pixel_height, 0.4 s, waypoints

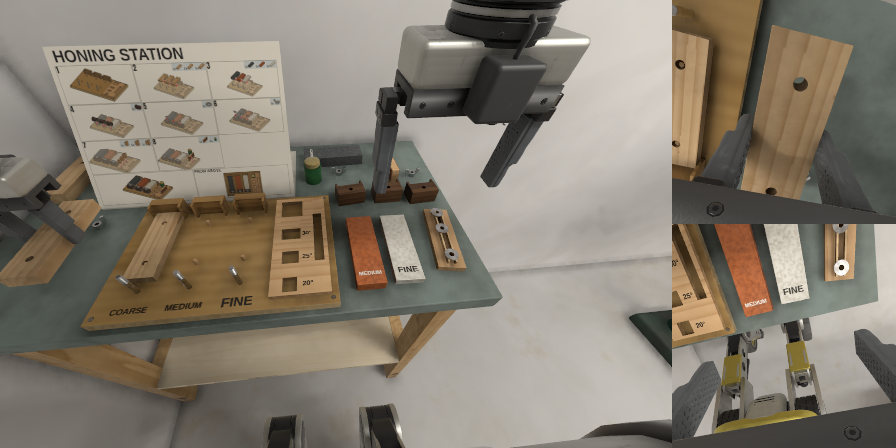R 106 158 208, 0 100 0, 100 0 8, 110. L -427 290 234, 0 100 0, -99 0 -13, 47. Base. Head -5 48. Camera 383, 0 75 67, 100 0 0

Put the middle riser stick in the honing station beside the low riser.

R437175225 L168218089499503499490 B500500500
